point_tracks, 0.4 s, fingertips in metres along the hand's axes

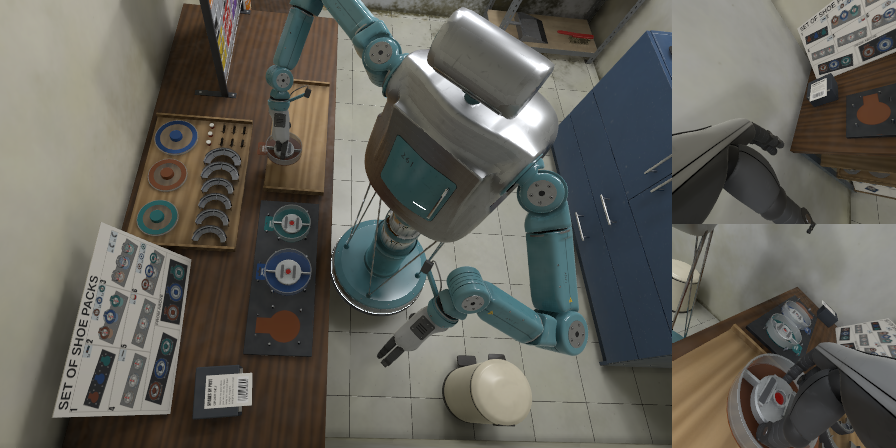R -170 -247 1294, -9 41 91, -3 91 -41, 38, tips 15 11 124, 15 84 125, 6 45 62. L 145 258 898, -9 42 90, 72 -60 35, 96, tips 15 12 123, 21 -106 124, 4 -106 125. Base. Camera 1176, 9 -42 -90
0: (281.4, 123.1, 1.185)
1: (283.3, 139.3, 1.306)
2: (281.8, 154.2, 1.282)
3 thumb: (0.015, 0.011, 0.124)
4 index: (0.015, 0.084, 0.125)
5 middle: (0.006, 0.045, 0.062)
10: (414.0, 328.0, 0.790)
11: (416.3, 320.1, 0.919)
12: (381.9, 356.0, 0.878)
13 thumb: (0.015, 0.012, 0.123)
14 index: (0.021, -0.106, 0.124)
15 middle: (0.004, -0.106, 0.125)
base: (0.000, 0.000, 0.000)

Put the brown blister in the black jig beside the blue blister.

0: (275.2, 155.1, 1.134)
1: (277.5, 171.0, 1.252)
2: (276.2, 183.0, 1.234)
3 thumb: (0.016, 0.019, 0.124)
4 index: (0.015, 0.076, 0.125)
10: (414.0, 328.1, 0.790)
11: (416.3, 320.1, 0.919)
12: (381.9, 356.1, 0.878)
